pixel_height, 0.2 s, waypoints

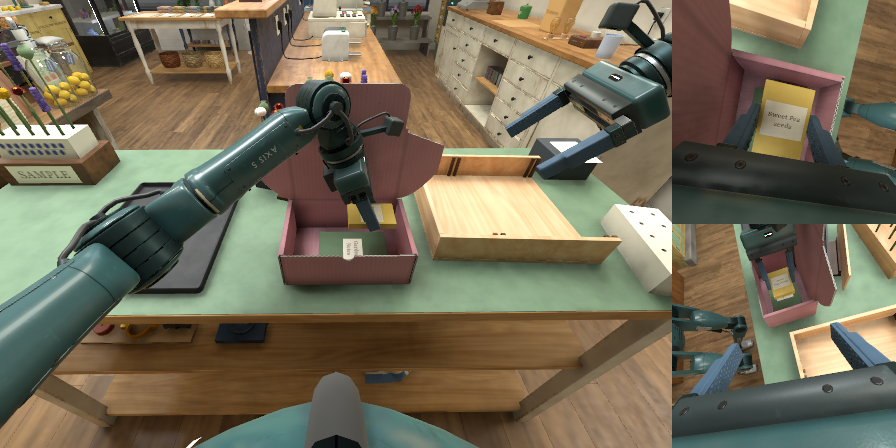R 281 197 383, -71 71 6, 9 0 100, 110. L 64 339 404, 40 92 -1, 0 -1 -100, 58. Base. Head 0 42. Camera 455, 0 67 74, 100 0 0

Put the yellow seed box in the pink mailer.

R530144259500500501500 L368227076500499501490 B500499500 E501500
